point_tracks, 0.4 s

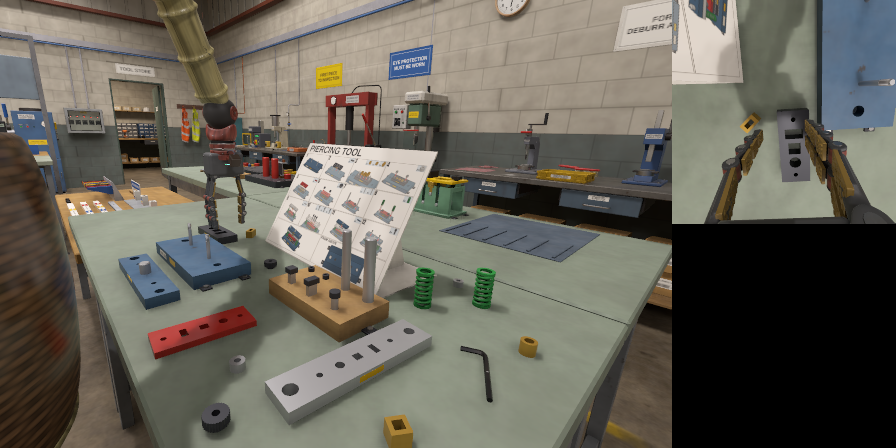R -299 -15 932, -2 96 27, -77 16 -62, 66. Base. Camera 1178, 2 -96 -26
0: (223.6, 174.1, 0.900)
1: (241.3, 215.4, 0.959)
2: (211.1, 220.0, 0.905)
base: (0.000, 0.000, 0.000)

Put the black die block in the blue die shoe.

0: (217.8, 174.0, 0.909)
1: (235.6, 214.9, 0.968)
2: (205.5, 219.5, 0.914)
